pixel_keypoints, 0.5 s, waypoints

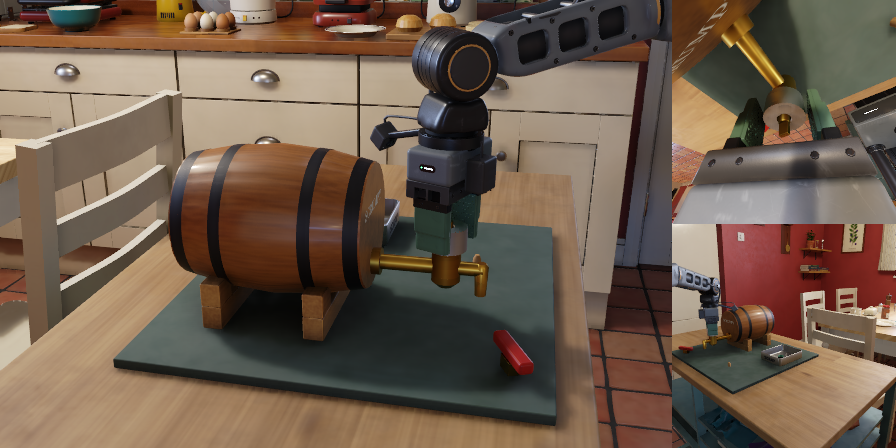R 125 10 860, 1 94 35, 60 -29 74, 53. Camera 438, -1 -93 -36

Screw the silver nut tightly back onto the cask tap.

R615353500630526493591495506
